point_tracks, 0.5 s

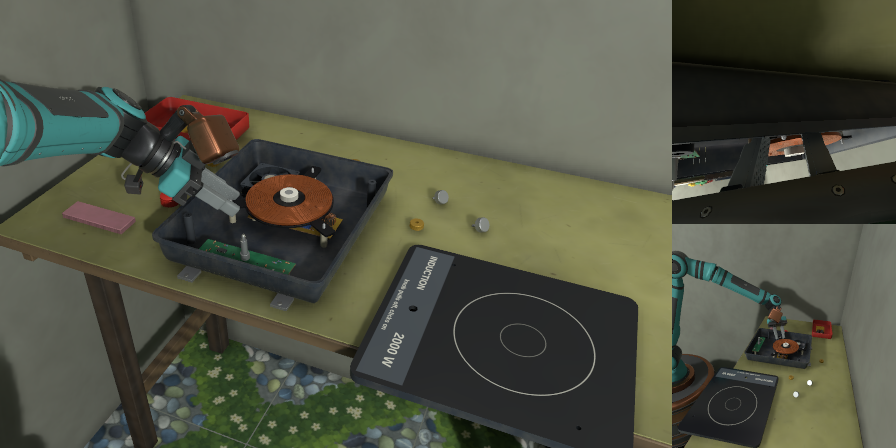R -173 -38 1052, 72 50 49, -13 -59 80, 32. Base. Camera 639, 1 -80 -59
0: (167.8, 160.0, 0.994)
1: (229.4, 209.0, 1.032)
2: (229.4, 191.3, 1.073)
base: (0.000, 0.000, 0.000)

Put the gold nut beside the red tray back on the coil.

0: (163.2, 112.4, 0.983)
1: (222.6, 165.0, 1.034)
2: (213.8, 152.2, 1.078)
